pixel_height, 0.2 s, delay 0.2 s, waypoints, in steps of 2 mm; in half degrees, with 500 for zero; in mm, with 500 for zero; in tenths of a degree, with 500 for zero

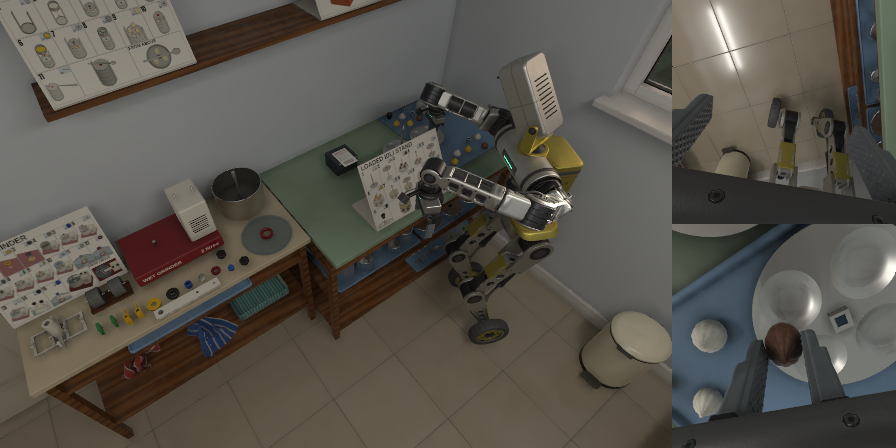R 445 1275 1661, 1 100 0, -31 0 95, 28. L 249 988 843, 0 100 0, -12 0 99, 110. Base. Camera 2154, -2 76 64, 100 3 0

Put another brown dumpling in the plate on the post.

R412138435499504501499 L422219583500500500500 B500500500
